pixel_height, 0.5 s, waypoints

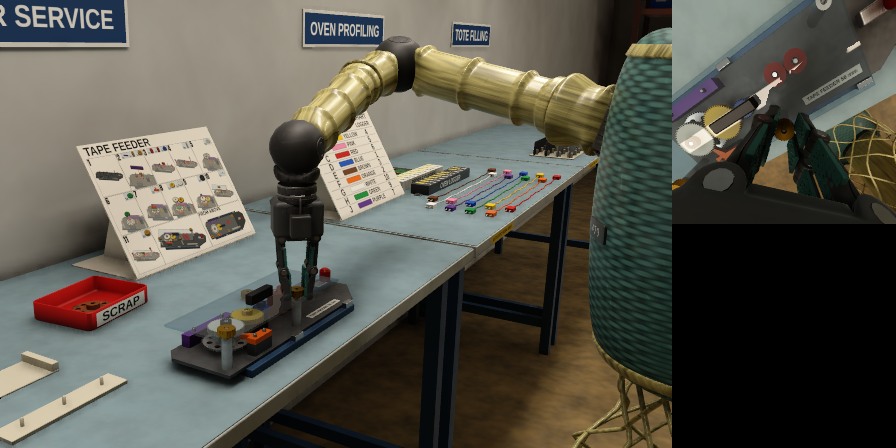R -58 397 1103, 0 100 0, 98 0 20, 22. Base. Camera 488, 0 25 97, 100 -2 0

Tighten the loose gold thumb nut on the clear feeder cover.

R295284092500618500494 B500500500
